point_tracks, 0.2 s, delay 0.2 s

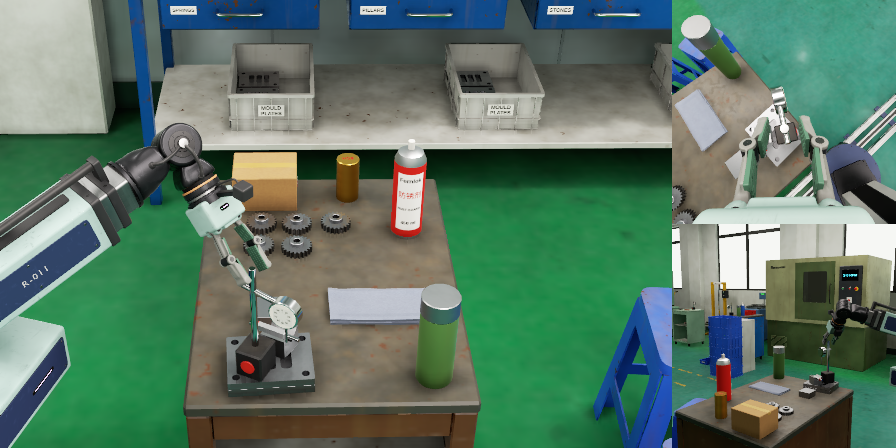R -136 72 1641, 51 85 15, -59 47 -66, 38. Base. Camera 1263, 1 -81 -58
0: (211.1, 204.4, 1.624)
1: (261.6, 259.1, 1.661)
2: (238.6, 276.8, 1.622)
base: (0.000, 0.000, 0.000)

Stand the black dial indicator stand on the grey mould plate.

0: (196.5, 165.6, 1.599)
1: (251.8, 219.5, 1.641)
2: (221.0, 241.7, 1.591)
